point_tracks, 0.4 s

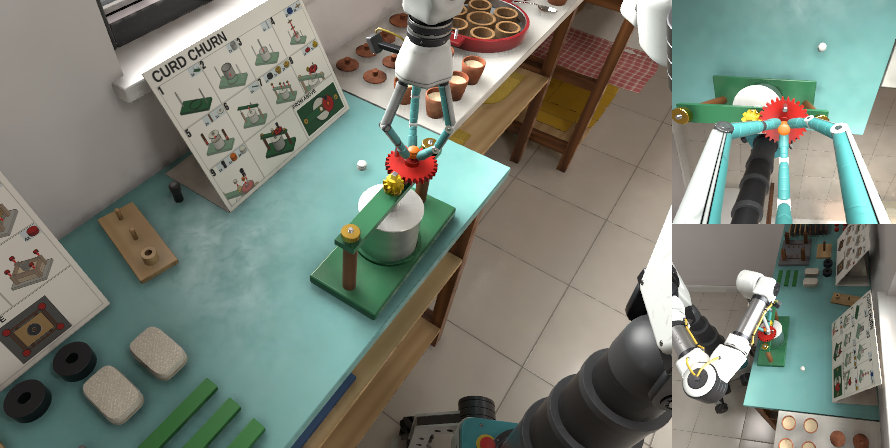R 127 -122 835, 1 65 76, 89 -35 29, 12, tips 0 -12 198, 9 7 199, -13 7 199. Base. Camera 1556, 0 -65 -76
0: (420.0, 87.7, 0.743)
1: (403.3, 152.4, 0.830)
2: (419.6, 146.4, 0.839)
3: (0.000, -0.012, 0.198)
4: (0.009, 0.007, 0.199)
5: (-0.013, 0.007, 0.199)
base: (0.000, 0.000, 0.000)

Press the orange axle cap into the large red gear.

0: (419.9, 89.2, 0.745)
1: (406.3, 152.6, 0.833)
2: (416.4, 148.8, 0.839)
3: (-0.001, 0.001, 0.194)
4: (-0.010, -0.003, 0.190)
5: (0.010, -0.004, 0.189)
